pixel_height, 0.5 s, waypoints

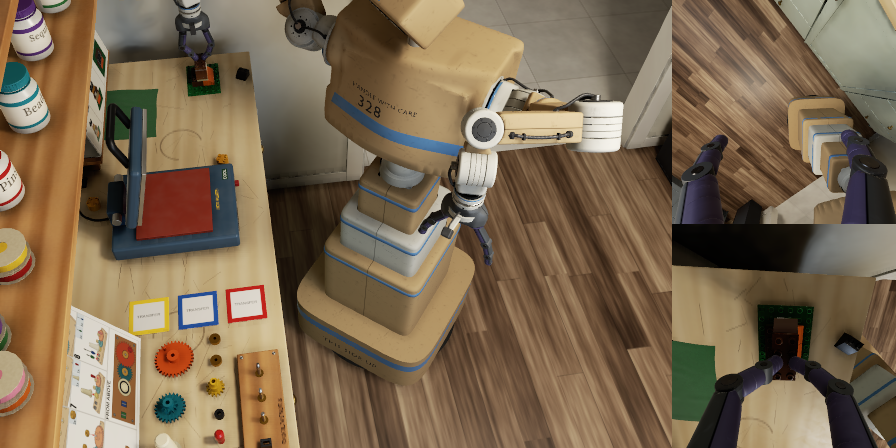R -378 1265 1544, 0 100 -1, 99 0 17, 6, tips 0 -9 146, 0 13 147. L 261 1129 796, 0 100 0, -86 0 52, 126, tips 0 75 146, 0 -74 147. Base. Camera 1356, 1 80 60, 100 -1 0

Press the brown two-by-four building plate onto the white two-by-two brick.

R198058082500500500494t500510496i500483493 L455243227 B500500500
